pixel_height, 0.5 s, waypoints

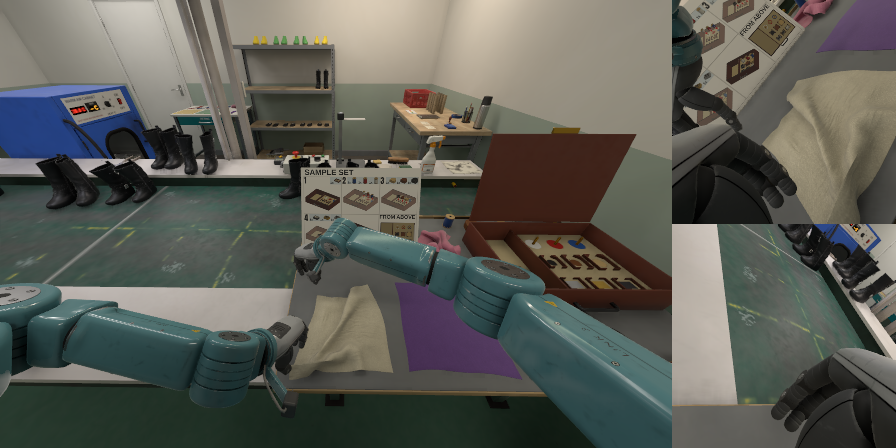R -78 509 426, 0 100 0, -72 0 69, 37, tips 15 21 124, 21 73 126, 4 73 125. L -90 509 212, 0 100 0, -32 0 -95, 37, tips 15 -21 124, 21 -73 125, 4 -73 126. Base. Head 0 37. Camera 581, 0 60 80, 100 0 0

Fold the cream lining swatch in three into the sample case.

R324276071500465500505t501497500i500502500m500502500 L314352071500567500505t500503500i500497500m500497500 B500500500 E500500
